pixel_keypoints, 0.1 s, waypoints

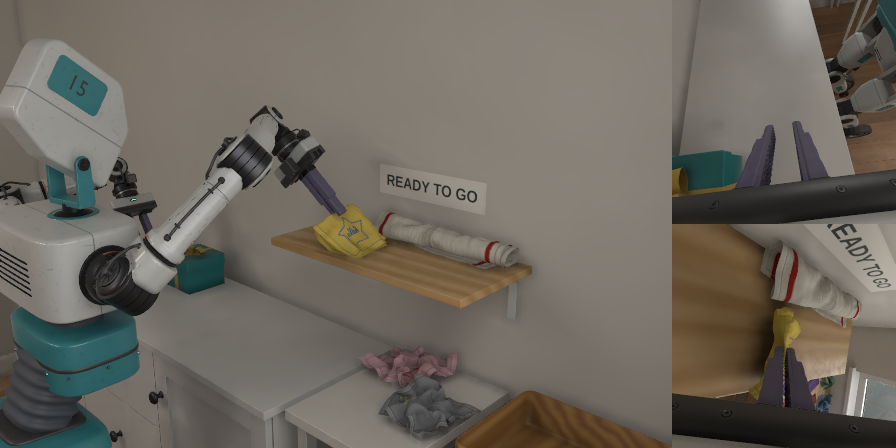R 5 -29 1569, 63 78 -7, 52 -48 -70, 4. L -521 78 1965, 41 90 -15, -71 21 -68, 26. Base. Camera 839, -1 -96 -29

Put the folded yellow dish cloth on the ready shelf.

R460422511490488514497478511 L299483500307543500322537500 B500500500
